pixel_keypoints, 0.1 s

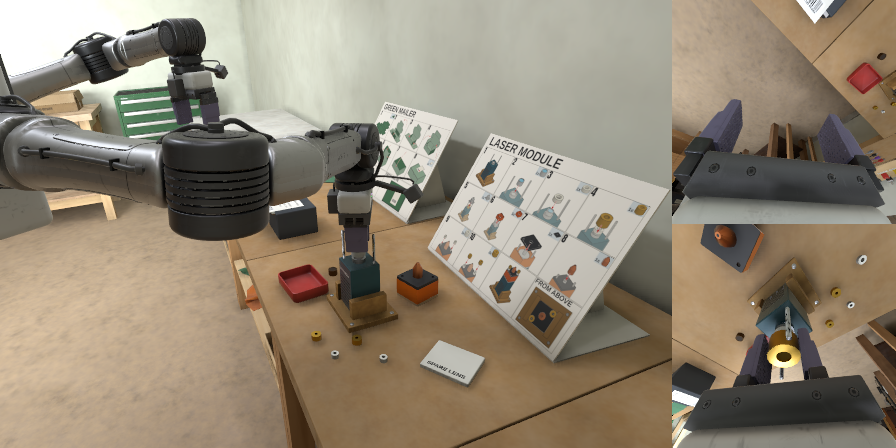R 39 28 786, 6 91 40, -12 41 -90, 34. L -314 -236 988, 6 91 40, 77 21 -60, 94. Base. Camera 495, -6 -91 -40

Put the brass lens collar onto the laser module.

R518430502522516496519532508 B500500500
